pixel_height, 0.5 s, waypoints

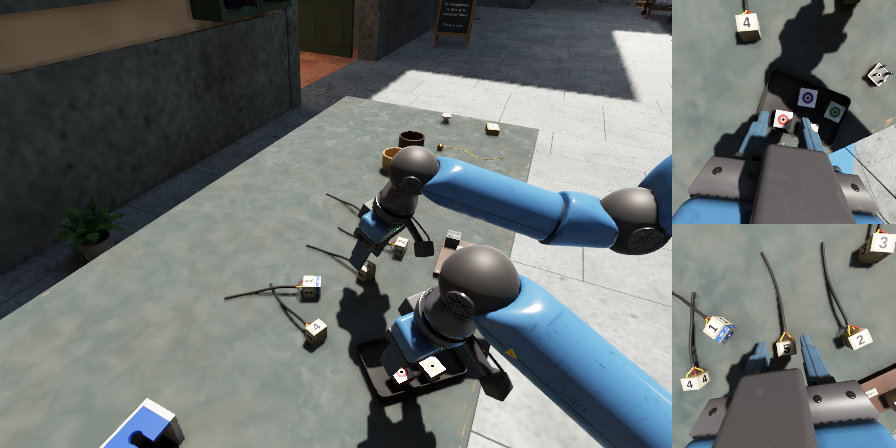R 65 493 589, -25 94 23, 68 0 73, 46. L 106 483 352, -17 94 30, 88 1 47, 44. Camera 550, 1 58 81, 100 -1 0

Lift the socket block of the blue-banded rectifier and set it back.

R348245096501461504510 L405314131523484526512
